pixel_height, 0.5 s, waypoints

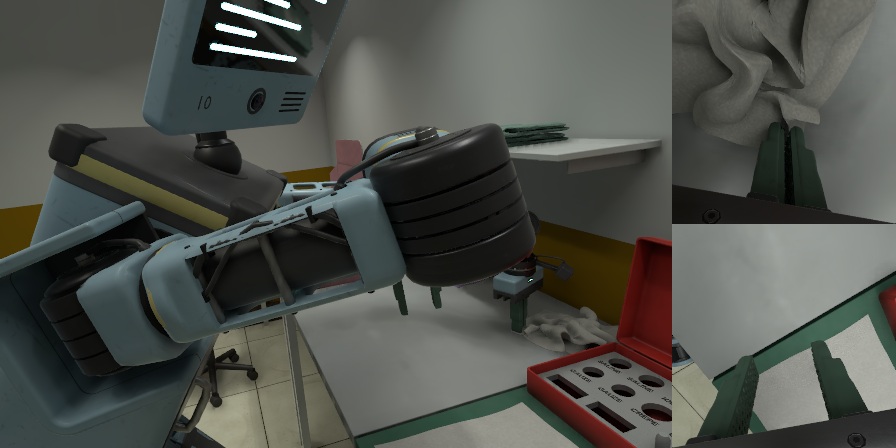R 105 292 623, 13 99 7, 99 -13 0, 43. L 341 452 814, 1 100 1, -79 1 -62, 3. Base. Camera 466, -2 24 97, 100 10 0

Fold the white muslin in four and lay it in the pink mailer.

R419301174 L512320029500522500497 B500500500
